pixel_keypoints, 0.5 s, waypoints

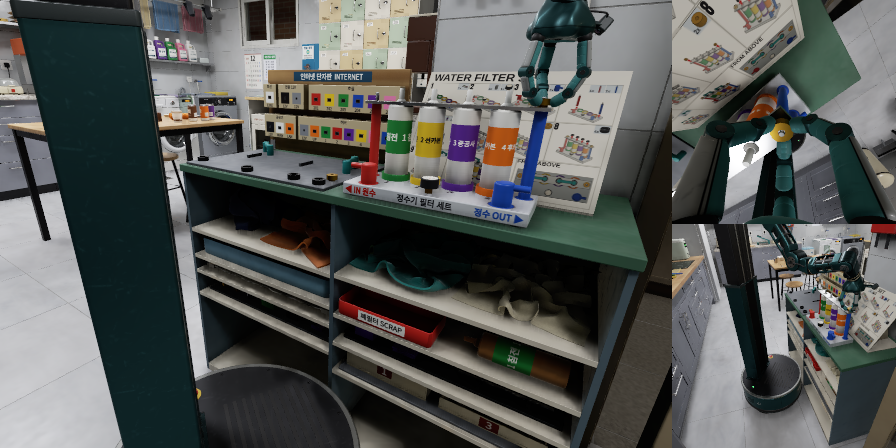R 366 -219 642, -2 94 34, -23 33 -91, 19, tips 0 -20 150, 14 8 151, -15 9 150. Base. Camera 983, 2 -94 -35

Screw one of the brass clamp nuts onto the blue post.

R722196502701311507712311498t500499500i502500500m498500500 B500500500
